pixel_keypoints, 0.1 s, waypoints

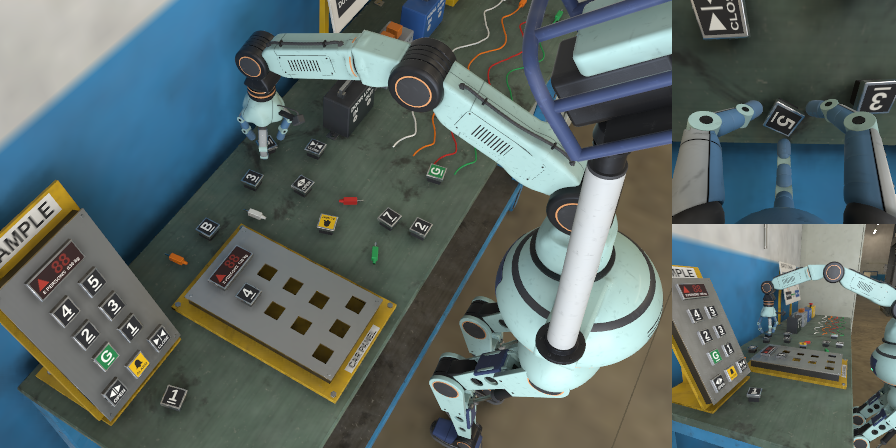R -159 -188 1645, -2 58 81, -86 40 -31, 57, tips 0 -36 146, 32 19 146, -32 18 147. Base. Camera 1263, 2 -58 -81

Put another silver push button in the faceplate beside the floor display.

R426320502443368501416385503t500500500i500500500m499501500 B499500500
